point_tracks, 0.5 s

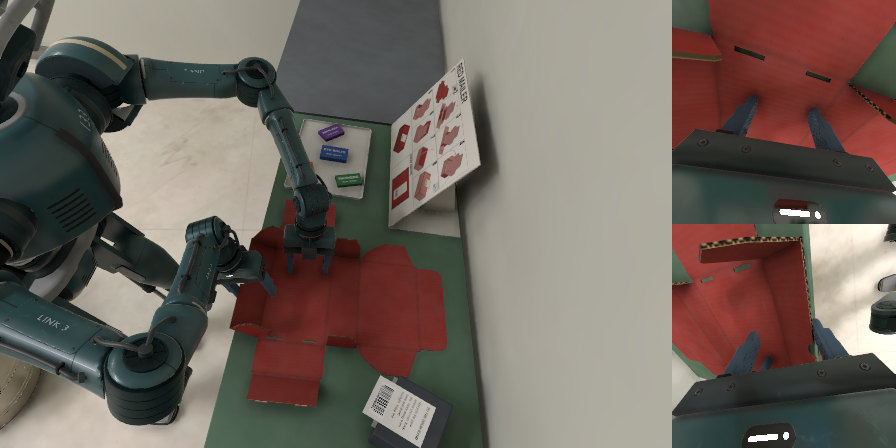R -178 147 909, 26 60 75, -96 10 26, 71. L -66 106 985, -8 74 67, 100 4 7, 70. Base. Camera 867, 8 -60 -79
0: (228.8, 260.7, 0.819)
1: (273.0, 288.8, 0.898)
2: (235.1, 291.2, 0.921)
10: (309.0, 230.9, 0.905)
11: (326.0, 268.1, 0.988)
12: (288.0, 266.7, 0.982)
base: (0.000, 0.000, 0.000)

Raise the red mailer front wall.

0: (268.6, 268.3, 0.798)
1: (295.7, 291.8, 0.901)
2: (254.6, 287.6, 0.904)
10: (308.6, 233.5, 0.913)
11: (324.5, 270.4, 0.997)
12: (286.7, 268.4, 0.990)
